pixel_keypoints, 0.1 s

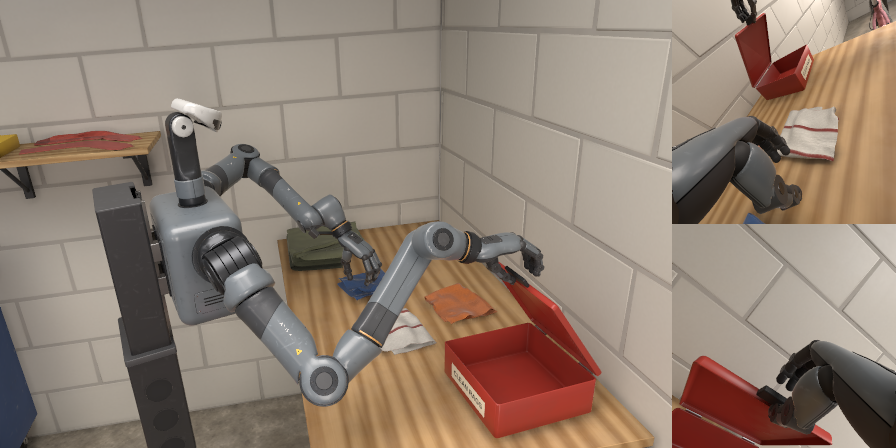R 391 101 1111, 59 71 38, 79 -61 -10, 29, tips 17 24 123, 26 69 125, 6 69 125, -15 69 121. L 68 158 1533, 6 93 36, -85 -14 51, 44, tips 17 -17 124, 26 -77 124, 6 -77 125, -15 -77 121. Base. Camera 844, -6 -93 -37

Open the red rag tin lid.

R665498501682567501699551501t500499500i499495500m500494500r500495500 L520523500t500500500i500500500m500500500r500499500 B500500500
